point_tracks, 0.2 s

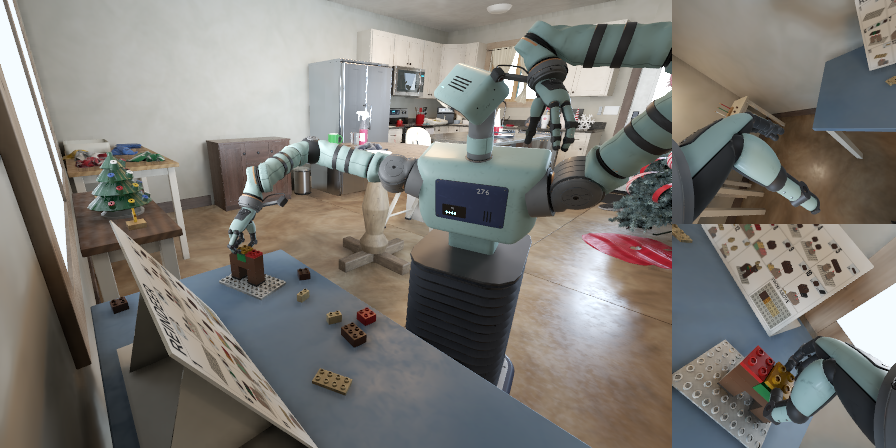R -245 74 847, 2 94 34, -52 30 -80, 16, tips 14 19 91, 14 58 91, 5 38 53. L 392 -155 599, 0 94 34, 2 -34 94, 81, tips 13 10 103, 18 -89 104, 3 -90 105. Base. Camera 1194, 0 -94 -34
0: (237.9, 207.7, 0.807)
1: (248.5, 248.2, 0.862)
2: (238.2, 253.2, 0.833)
3: (0.014, 0.019, 0.091)
4: (0.014, 0.058, 0.091)
5: (0.005, 0.038, 0.053)
10: (557.5, 70.8, 0.558)
11: (527.3, 138.4, 0.646)
12: (559.2, 143.8, 0.552)
13: (0.013, 0.010, 0.103)
14: (0.018, -0.089, 0.104)
15: (0.003, -0.090, 0.105)
base: (0.000, 0.000, 0.000)

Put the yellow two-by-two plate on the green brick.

0: (237.8, 206.8, 0.806)
1: (246.2, 248.4, 0.855)
2: (240.3, 251.3, 0.838)
3: (0.014, 0.032, 0.086)
4: (0.016, 0.045, 0.085)
10: (557.7, 70.7, 0.558)
11: (527.3, 138.2, 0.647)
12: (559.3, 143.6, 0.552)
